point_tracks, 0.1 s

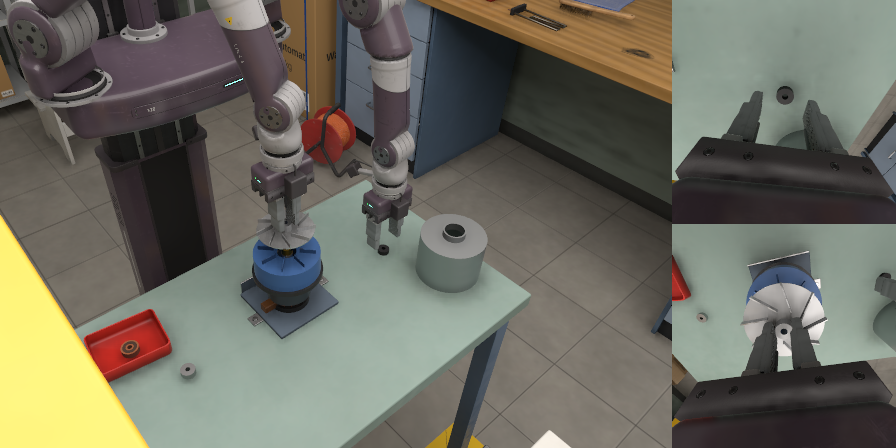R -89 -9 1029, -2 75 66, 77 -41 49, 21. L 102 24 1245, -2 75 66, 77 -41 49, 52. Base. Camera 886, 2 -75 -66
0: (281.4, 161.8, 0.950)
1: (274.6, 222.8, 1.019)
2: (293.5, 213.3, 1.039)
10: (387.4, 189.9, 1.165)
11: (395.3, 227.4, 1.262)
12: (370.5, 241.8, 1.227)
base: (0.000, 0.000, 0.000)

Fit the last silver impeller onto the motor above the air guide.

0: (281.4, 163.0, 0.952)
1: (279.6, 221.4, 1.026)
2: (288.8, 216.8, 1.036)
10: (387.5, 189.8, 1.165)
11: (395.3, 227.3, 1.262)
12: (370.5, 241.7, 1.227)
